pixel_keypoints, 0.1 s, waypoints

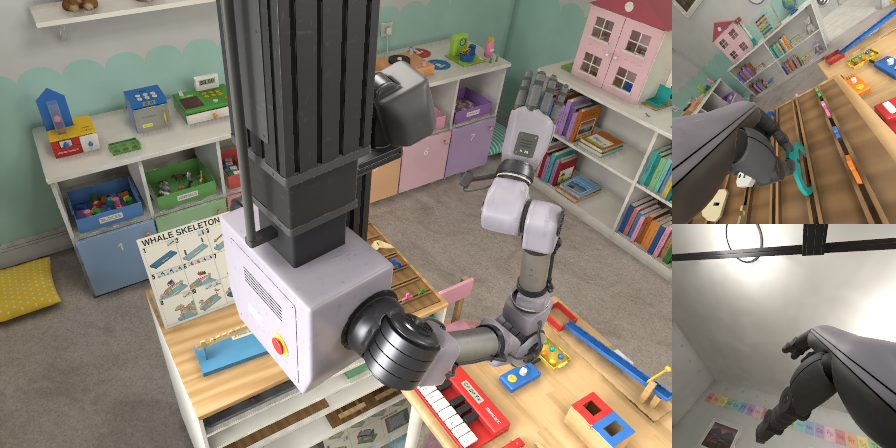R 357 -222 1031, 39 -61 69, 2 -75 -67, 96, tips 15 -12 123, 26 105 124, 5 106 125, -16 106 122, -40 102 103. L 116 192 1825, 1 76 65, -72 46 -52, 1, tips 14 -35 124, 21 -58 125, 5 -44 72, -11 -40 64, -27 -38 57. Base. Camera 1388, 2 -77 -64

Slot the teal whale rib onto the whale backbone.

R678369499681361500696279500t500500500i500500500r500500500 L535541495533581496535578494t501491497i499511496m500500497r500500497l500500500 B500500500
